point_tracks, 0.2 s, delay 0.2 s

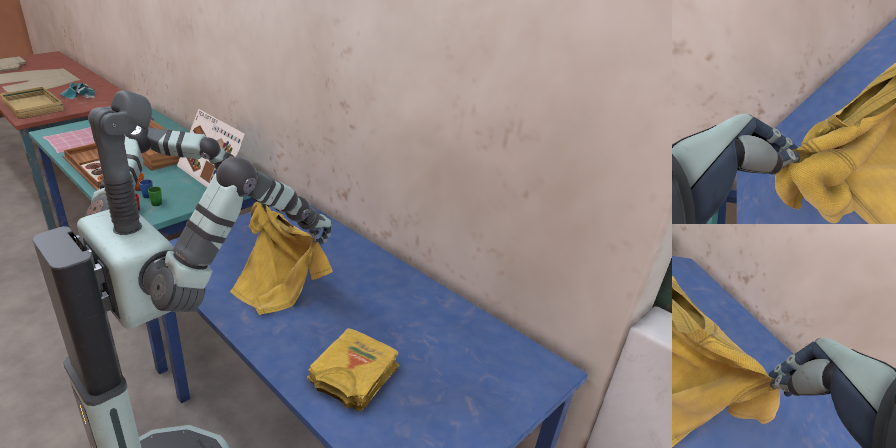R -60 43 1682, -9 74 67, 73 -40 55, 0, tips 10 36 105, 19 41 105, 2 43 106, -11 38 102. L -242 -68 1866, 16 90 40, -79 36 -50, 0, tips 15 -36 104, 18 -45 106, 4 -39 105, -10 -38 102. Base. Camera 1151, 2 -86 -51
0: (318.3, 207.3, 1.602)
1: (312.9, 238.4, 1.676)
2: (317.9, 235.7, 1.687)
3: (0.010, 0.036, 0.105)
4: (0.019, 0.041, 0.105)
5: (0.002, 0.043, 0.106)
6: (-0.011, 0.038, 0.102)
10: (256.0, 169.7, 1.818)
11: (261.2, 203.9, 1.861)
12: (266.2, 201.9, 1.871)
13: (0.015, -0.036, 0.104)
14: (0.018, -0.045, 0.106)
15: (0.004, -0.039, 0.105)
16: (-0.010, -0.038, 0.102)
base: (0.000, 0.000, 0.000)

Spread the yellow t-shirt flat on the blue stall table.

0: (310.2, 191.3, 1.550)
1: (306.4, 223.6, 1.627)
2: (311.4, 220.6, 1.638)
3: (0.015, 0.057, 0.095)
4: (0.016, 0.028, 0.099)
5: (0.004, 0.034, 0.102)
10: (246.2, 153.5, 1.772)
11: (253.2, 188.5, 1.818)
12: (258.4, 186.3, 1.827)
13: (0.019, -0.075, 0.076)
14: (0.015, -0.018, 0.091)
15: (0.005, -0.028, 0.097)
